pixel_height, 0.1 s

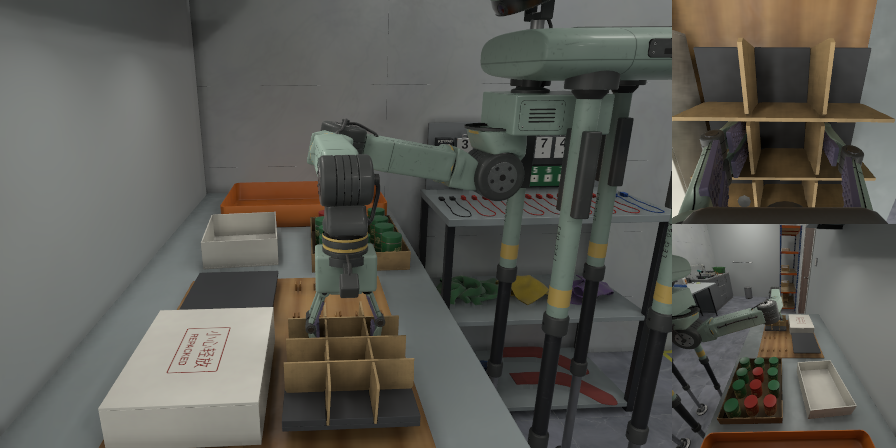R 11 381 628, 0 100 1, 100 0 5, 74. Base. Camera 440, 0 30 95, 100 1 0

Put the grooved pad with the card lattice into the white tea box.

R344342060500500500477
